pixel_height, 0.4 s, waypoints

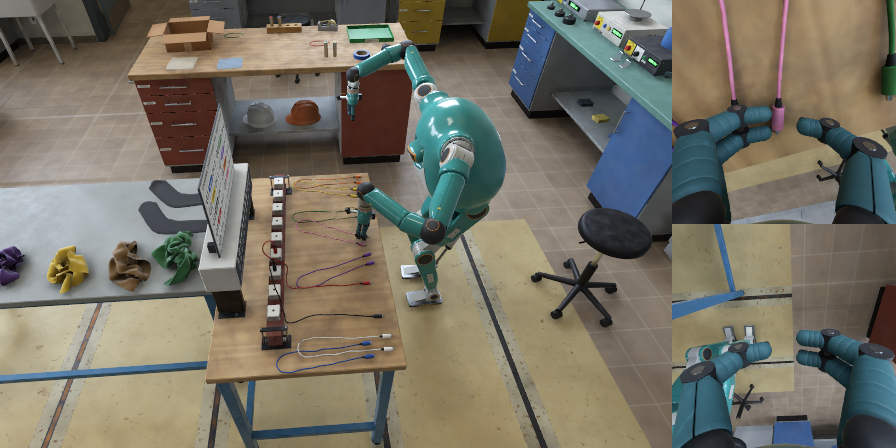R 72 1178 1983, -1 100 0, -6 0 100, 24, tips 0 -21 129, 12 20 130, -12 20 130. L 105 1284 1239, 1 100 1, 34 -1 94, 24, tips 0 21 130, 12 -20 130, -12 -20 131. Base. Camera 1300, -1 70 71, 100 1 0

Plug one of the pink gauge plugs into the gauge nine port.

R351117122500500500499t500500500 L364235001500500500501t500501500i500499500m500500500
